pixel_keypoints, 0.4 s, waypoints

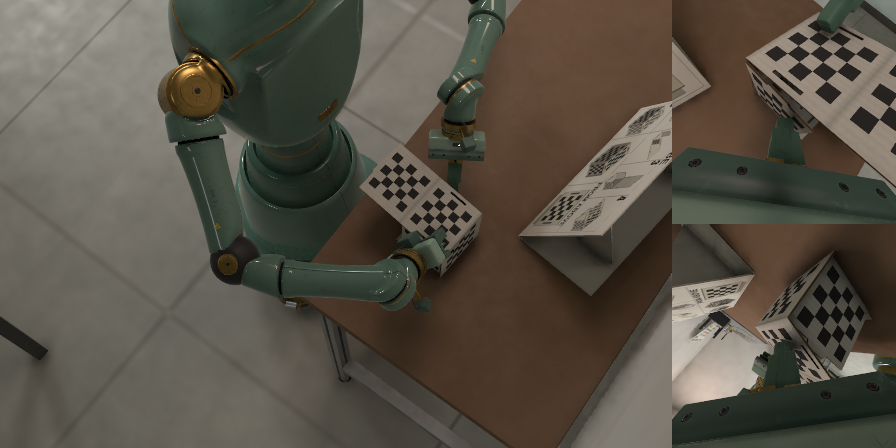R 202 23 1741, 51 -41 76, -70 32 64, 0. L 243 -74 1833, -1 88 47, -99 -6 10, 0. Base. Camera 1759, -6 -39 -92

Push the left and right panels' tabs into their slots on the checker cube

R574557503605515503597520503 L619369499607448500619450499 B500500500
